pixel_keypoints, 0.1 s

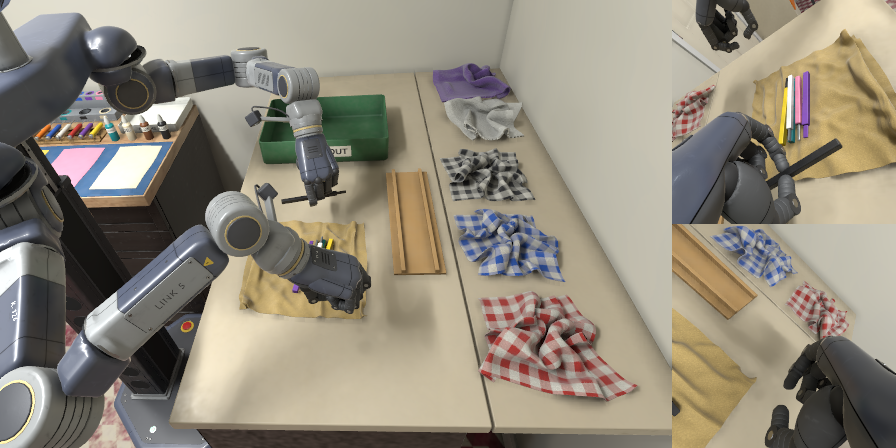R 3 123 670, 7 71 70, 99 -12 2, 9, tips 18 30 106, 18 64 108, 6 43 74, -10 40 66, -22 39 60. L -48 -50 891, 6 72 70, -25 -66 70, 0, tips 19 -36 106, 20 -54 108, 7 -45 63, -10 -43 56, -22 -41 51. Base. Camera 641, -7 -72 -70

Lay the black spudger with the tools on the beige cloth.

R495538500491614500510610500t500500500i500500500m500500500r500500500l500500500 L470402487474466491478477486t502491496i501509495m500501500r500500500l500500500
